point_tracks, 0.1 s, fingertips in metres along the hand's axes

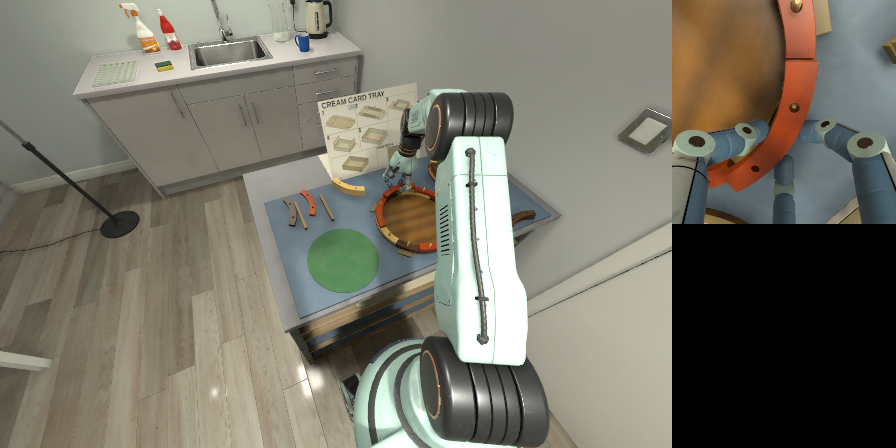R 228 -142 900, -1 60 80, -38 -74 56, 28, tips 0 -23 146, 18 11 146, -19 11 146. Base. Head -22 53. Camera 696, 0 -60 -80
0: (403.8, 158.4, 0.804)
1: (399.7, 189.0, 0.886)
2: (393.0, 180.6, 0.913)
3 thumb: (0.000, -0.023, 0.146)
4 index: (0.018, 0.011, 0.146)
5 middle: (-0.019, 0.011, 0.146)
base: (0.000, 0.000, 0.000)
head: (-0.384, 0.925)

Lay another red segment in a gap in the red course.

0: (403.0, 161.2, 0.813)
1: (398.0, 189.9, 0.900)
2: (393.4, 184.1, 0.918)
3 thumb: (0.000, -0.020, 0.145)
4 index: (0.017, 0.008, 0.146)
5 middle: (-0.019, 0.010, 0.146)
